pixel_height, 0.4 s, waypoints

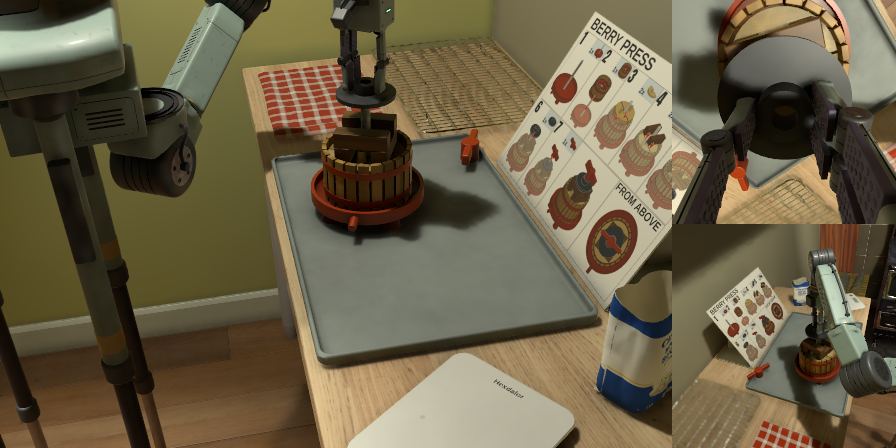R 27 519 1204, 0 100 0, -86 0 50, 39. Base. Camera 772, -2 56 83, 100 4 0

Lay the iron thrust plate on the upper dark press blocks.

R364079253500500500490 B500500500
